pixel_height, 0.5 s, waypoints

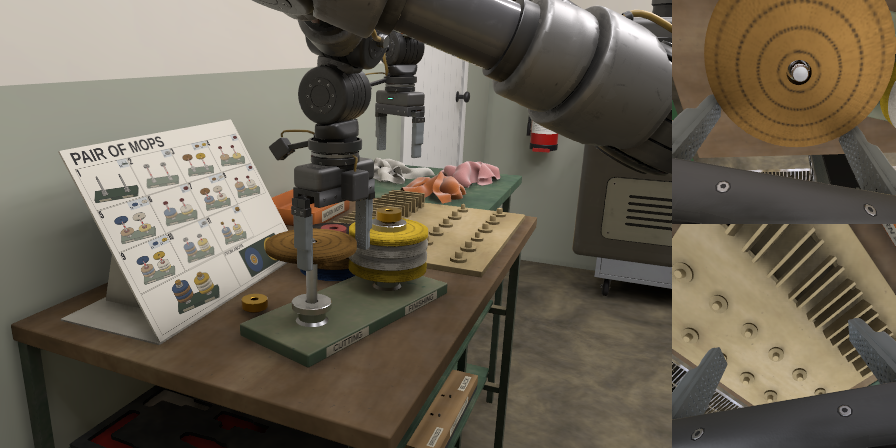R 135 211 1303, 0 100 0, -54 0 84, 110. L 0 266 781, 0 100 0, 66 0 75, 106. Camera 405, 0 28 96, 100 0 0

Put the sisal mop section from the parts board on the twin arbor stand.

R397147194 L334262119500500500490
